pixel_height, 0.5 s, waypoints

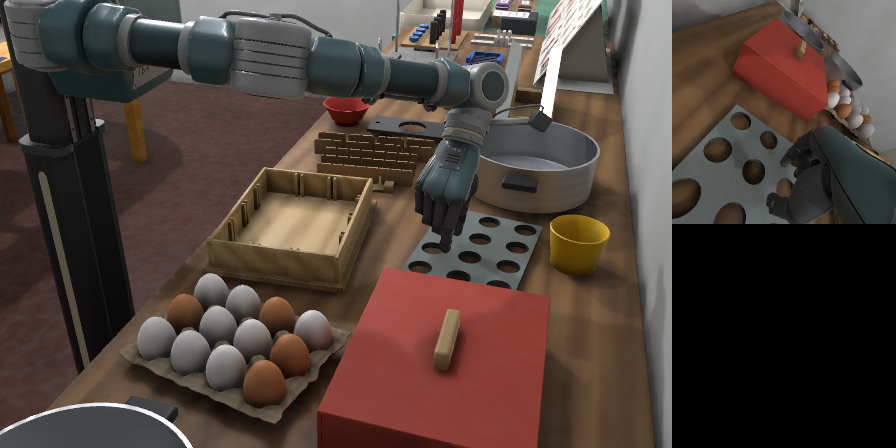R 174 528 873, 0 100 1, -46 1 -89, 22, tips 15 21 124, 15 72 125, 6 43 74, -10 40 66, -22 39 60. Base. Camera 566, 0 50 86, 100 0 0

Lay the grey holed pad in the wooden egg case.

R467232040499498500501t501500500i499500500m500500500r500500500l500500500 B500500500
